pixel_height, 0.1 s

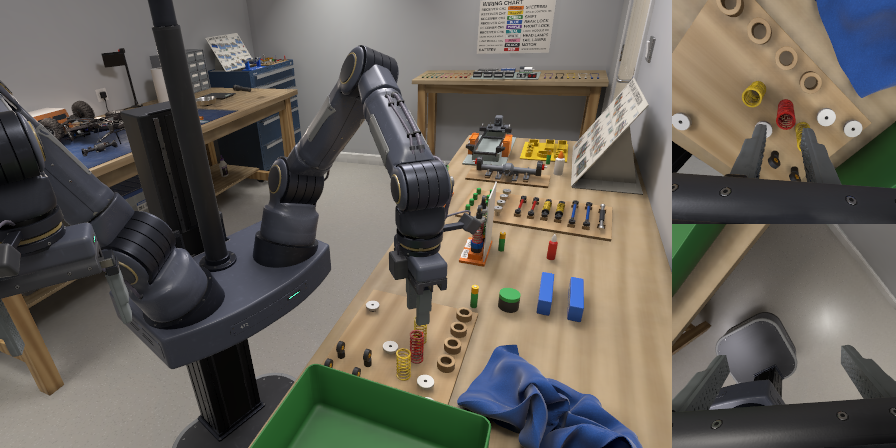R -345 335 425, 1 100 0, -92 1 -40, 110. L 104 474 597, 0 100 1, 20 1 -98, 34. Base. Camera 589, -3 45 89, 100 7 0

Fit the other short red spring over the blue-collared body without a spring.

R071326254 L417315104499500500500 B500500500
